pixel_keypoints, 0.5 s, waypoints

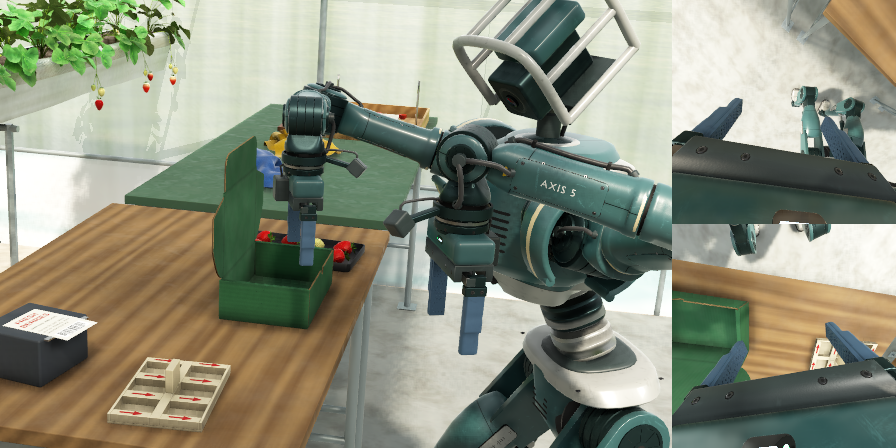R -58 35 1508, -5 96 28, 20 29 -94, 110. L 139 120 1136, -6 96 28, -20 -29 94, 110. Base. Camera 643, 5 -96 -28

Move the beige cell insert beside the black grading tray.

R467422500457513500470550500 L623505500 B536566568
